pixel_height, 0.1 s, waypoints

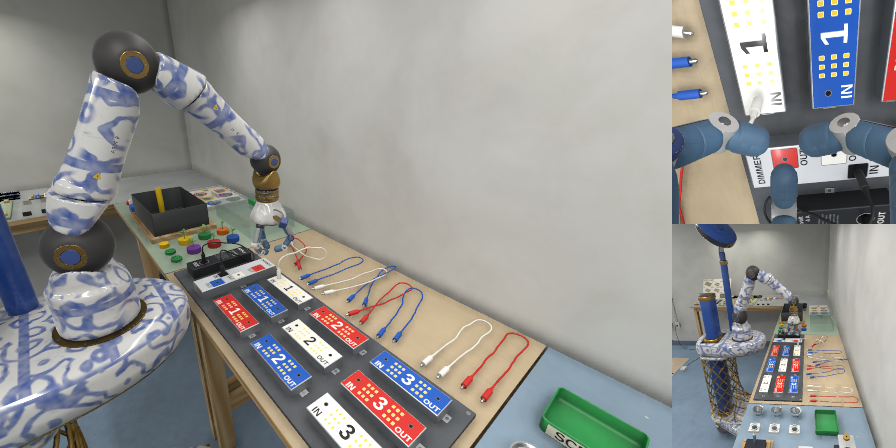R -175 404 795, -2 100 0, -100 -2 -9, 22, tips 0 -19 133, 16 10 132, -17 10 133. Base. Camera 538, 1 37 93, 100 -1 0

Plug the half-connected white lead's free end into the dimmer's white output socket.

R270249134501505500501t500499500i500500500m500500500 B500500500
